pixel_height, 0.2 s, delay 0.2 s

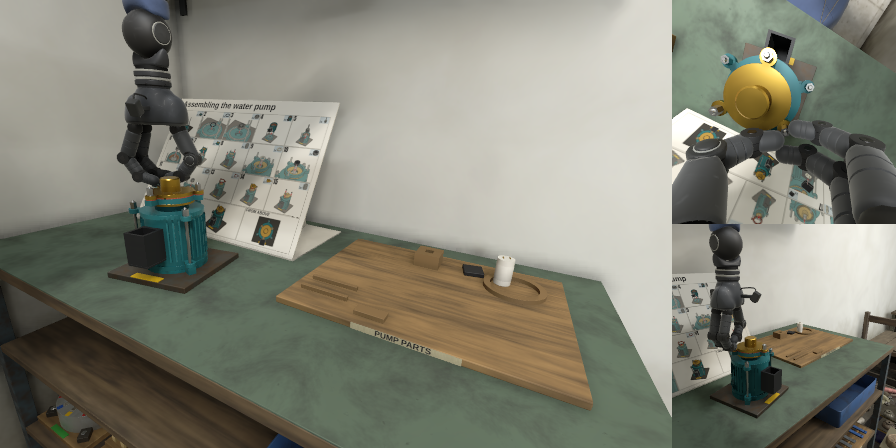R -335 141 663, 0 100 0, -100 0 5, 0, tips 0 -11 159, 15 14 162, -15 1 156. Base. Camera 303, 1 30 95, 100 -4 0

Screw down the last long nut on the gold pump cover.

R162181163500462500506t500495499i500505500m500505499 B500500500
